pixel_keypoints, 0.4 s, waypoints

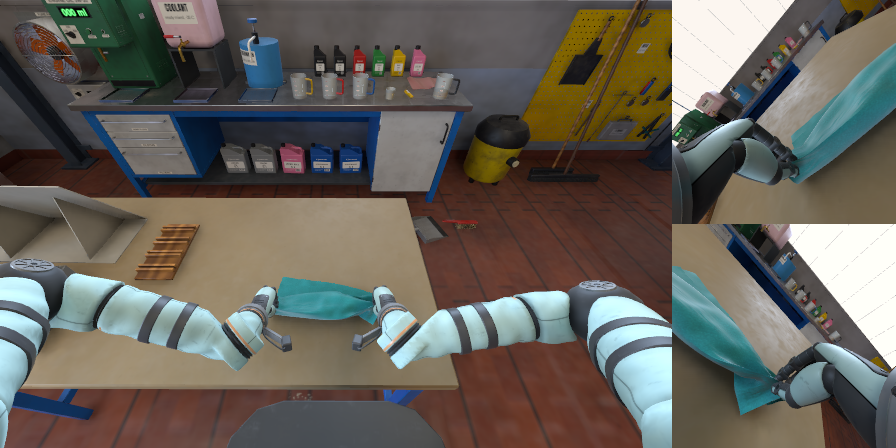R 103 207 634, 0 53 85, 0 -85 53, 0, tips 14 38 102, 18 47 105, 3 41 102. L -155 207 634, 0 52 85, 0 85 -52, 0, tips 12 -32 105, 18 -43 106, 4 -41 105. Base. Head 0 45. Camera 1504, 0 -69 -72

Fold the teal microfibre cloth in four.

R549644476540657490541644488t504529481i499476487m501494496 L423643477436657490437644487t506461476i497527484m500513492 B500500500
